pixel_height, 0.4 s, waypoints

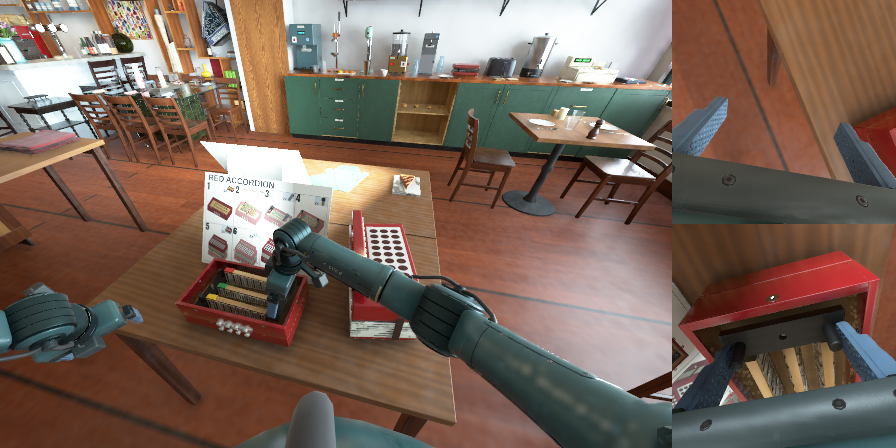R -138 528 386, -25 97 6, -23 0 -97, 99. L -481 504 267, -33 87 36, 75 1 67, 107. Base. Head -4 38. Camera 628, 0 62 79, 100 0 0

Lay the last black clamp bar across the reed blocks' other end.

R281297086500500500490 L104334124 B500500500
